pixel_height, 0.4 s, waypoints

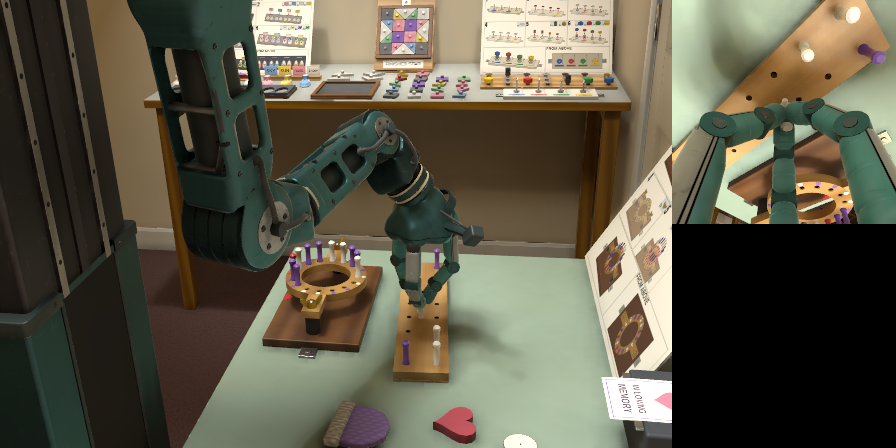R 95 523 945, 0 100 0, -99 0 -17, 1, tips 0 -7 151, 9 5 151, -8 5 151. Base. Camera 595, -2 40 92, 100 5 0

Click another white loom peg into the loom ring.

R371273094500453500514t500518488i475486481m523487482 B500500500
